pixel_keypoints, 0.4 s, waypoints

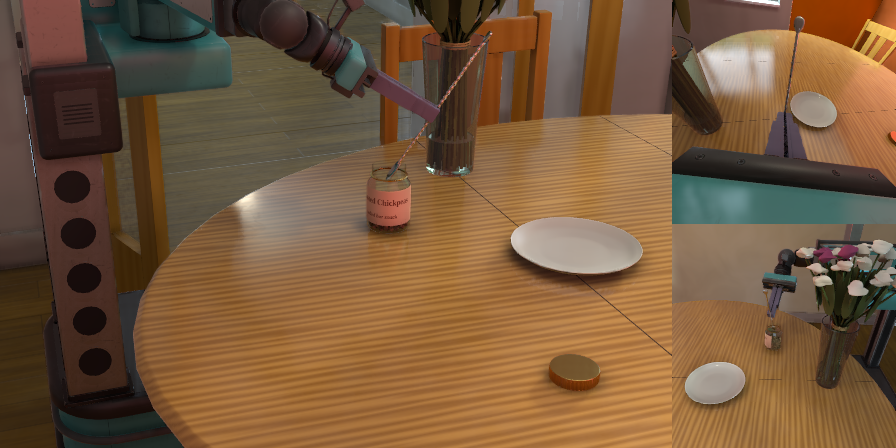R 148 -179 1549, 85 46 27, 6 42 -91, 3. Camera 686, -1 -91 -42

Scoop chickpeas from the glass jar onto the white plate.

R500317511572339501573345504
